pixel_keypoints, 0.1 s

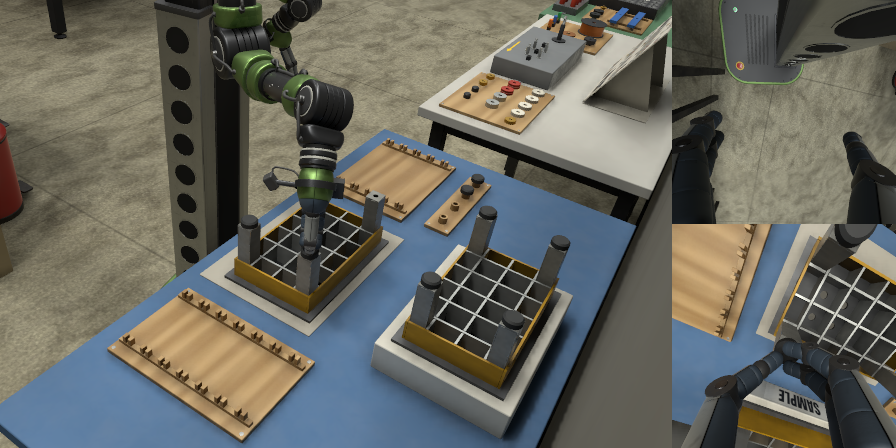R -44 33 1072, -9 80 59, 4 -59 81, 0, tips 0 -10 145, 12 7 145, -12 5 145. L -186 -438 1807, -19 76 62, -88 -41 24, 126, tips 0 75 145, 12 -74 147, -12 -74 147. Base. Camera 822, 9 -80 -60

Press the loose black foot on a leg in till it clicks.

R480431493473534481475504507t500478501i500520502m500526502 L440214499414260499457286499 B500500500
